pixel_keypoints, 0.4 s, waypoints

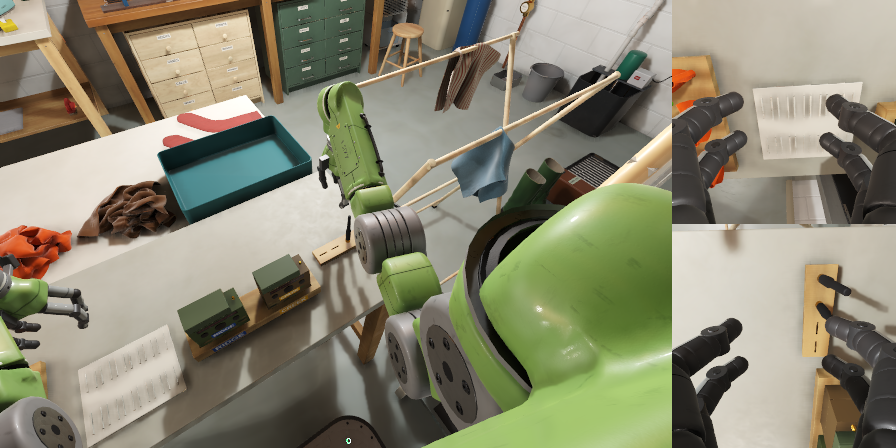R 8 -87 833, -1 61 79, 54 66 -51, 66, tips 19 -41 147, 18 41 147, -18 42 146, -18 -41 147. L -542 197 609, 0 62 79, 88 -37 29, 66, tips 18 41 147, 18 -41 147, -18 -41 146, -18 41 146. Base. Camera 1620, 1 -62 -79

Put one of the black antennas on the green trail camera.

R510397495499437493516464499t500501500i500500500m500500500r500500500 L176609483252633488198666484i500499500m500499500r500501500 B447452500
